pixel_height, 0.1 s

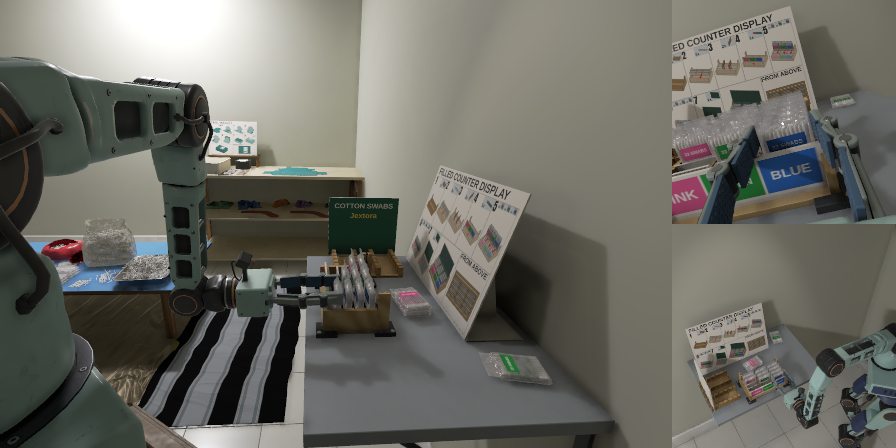R -1 322 624, 100 -3 7, 7 1 -100, 62. Base. Camera 400, 1 28 96, 100 -3 0

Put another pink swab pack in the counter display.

R325285087500500500500 B500500500
